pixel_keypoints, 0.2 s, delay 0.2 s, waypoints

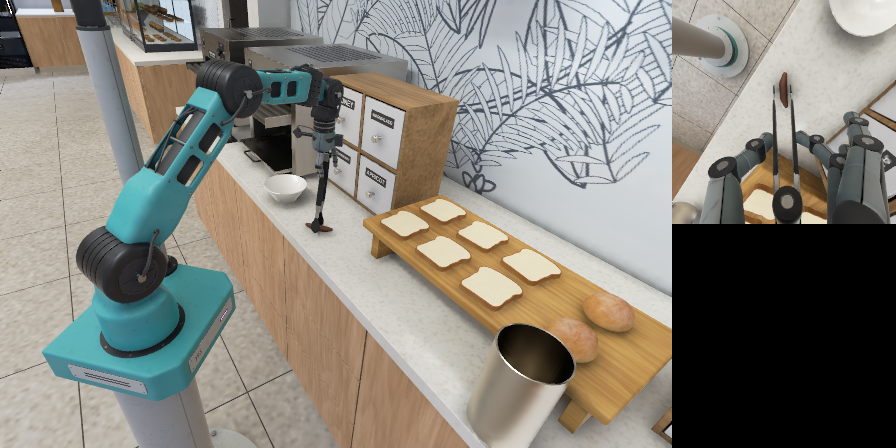R -38 -154 1095, -5 84 54, 27 -51 81, 19, tips 0 -17 121, 19 65 122, 0 17 123, -19 65 122. Camera 685, 5 -84 -55

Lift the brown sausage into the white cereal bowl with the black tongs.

R486359500484420505486415495t500506499i500500500m500488496r500500500
